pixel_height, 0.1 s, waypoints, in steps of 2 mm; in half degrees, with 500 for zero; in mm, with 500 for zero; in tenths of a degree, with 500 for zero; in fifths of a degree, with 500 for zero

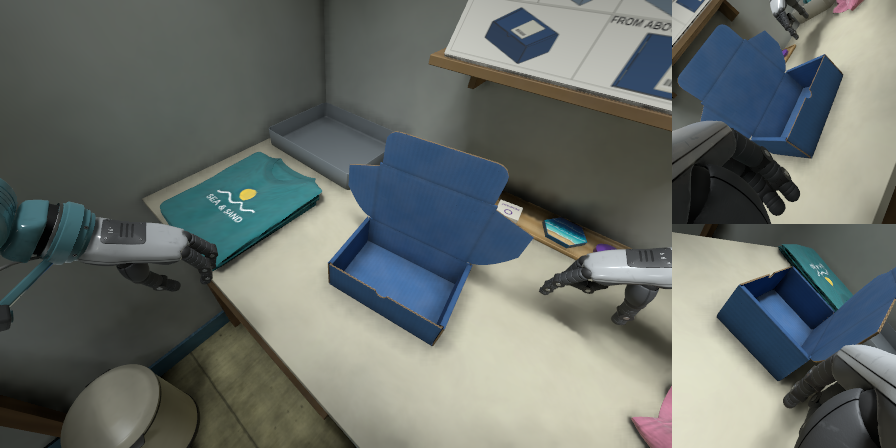R 388 418 219, 2 100 1, -86 1 51, 60, tips 15 -6 125, 15 94 126, 6 44 75. L -214 359 224, 6 99 13, -93 10 -36, 27, tips 15 -26 124, 21 -68 126, 4 -68 125. Base. Head 0 47. Camera 1327, 0 73 68, 100 0 0

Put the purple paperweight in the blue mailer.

R593280448504533493479t500515500i500487500m500500500 L187278484500500500501t500501500i500500499m500500500 B500500500 E500498
